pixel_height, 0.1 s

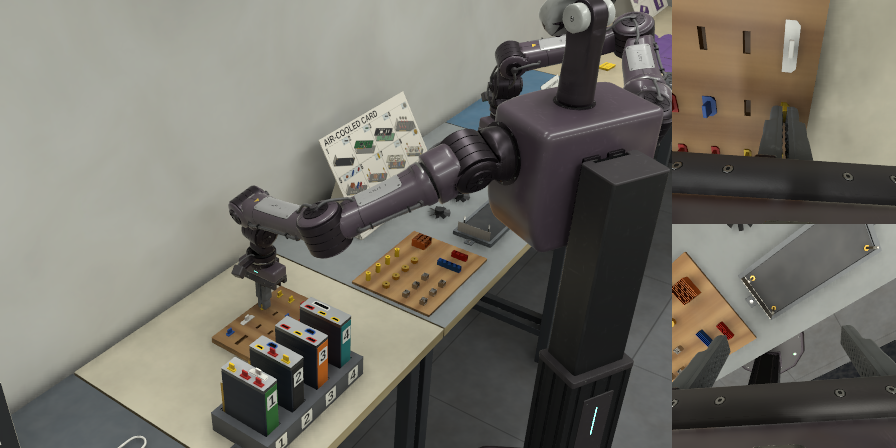R 430 982 1887, 0 100 0, 91 0 42, 110. L -171 1190 1533, 0 100 0, -80 0 59, 3. Base. Camera 1221, 0 53 85, 100 0 0

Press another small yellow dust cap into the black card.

R496158238 L263300035500500500497 B500500500
